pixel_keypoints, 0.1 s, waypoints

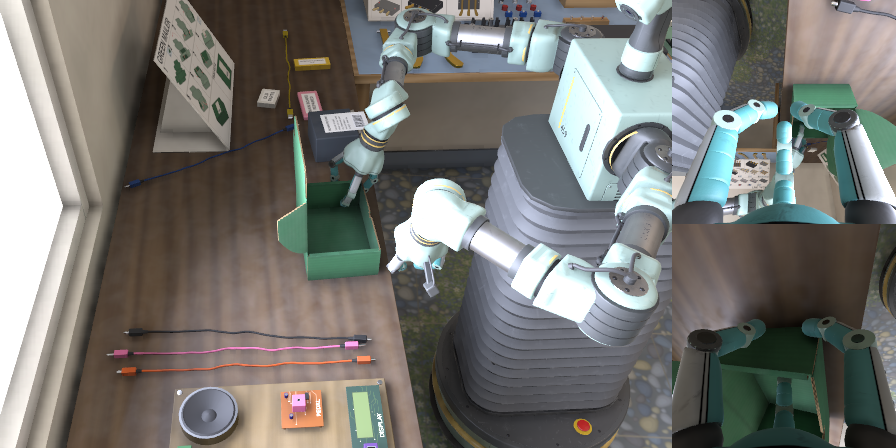R 23 -74 1607, -36 68 63, 76 61 -23, 47, tips 0 -31 146, 27 15 146, -28 17 147. L 136 65 1269, -9 36 93, -80 53 -28, 17, tips 0 17 147, 14 -8 147, -14 -8 146. Base. Camera 1892, 3 -72 -69

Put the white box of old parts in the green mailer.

R529390497497434498521462497t500499500i501501500m500500500 L586517500564561499581542500t500500500i500501500m500500500
